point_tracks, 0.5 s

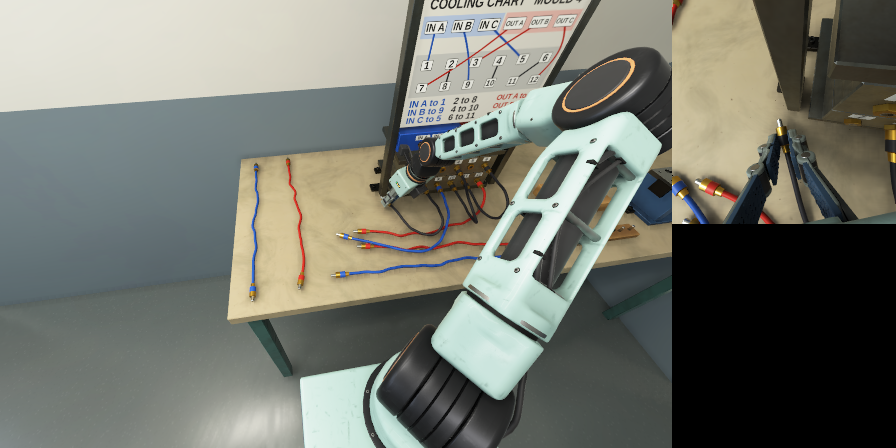R 172 -77 902, -22 31 92, 84 -42 34, 15. Base. Head -9 50. Camera 690, 0 -64 -77
0: (405.1, 182.4, 0.791)
1: (384.1, 201.2, 0.896)
2: (392.5, 196.9, 0.908)
base: (0.000, 0.000, 0.000)
head: (-0.162, 0.881)

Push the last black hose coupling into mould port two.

0: (431.5, 177.9, 0.705)
1: (408.8, 196.9, 0.816)
2: (414.7, 195.0, 0.821)
